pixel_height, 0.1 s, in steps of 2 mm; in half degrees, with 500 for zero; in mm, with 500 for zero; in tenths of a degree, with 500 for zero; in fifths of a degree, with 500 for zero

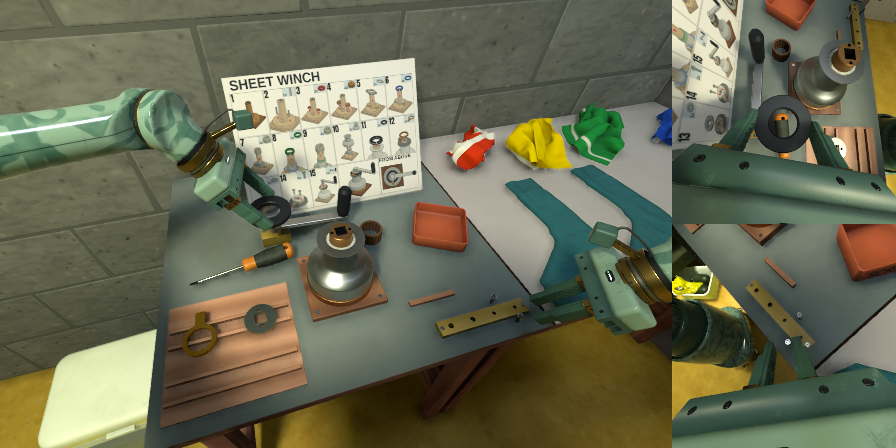R 327 456 258, -56 82 14, 24 1 97, 24. L -124 380 413, 57 82 6, 11 0 -99, 71. Base. Head 6 46. Camera 1296, 0 72 70, 100 0 0

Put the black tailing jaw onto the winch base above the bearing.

R541307420 L285203470500500499494 B500500500 E501500
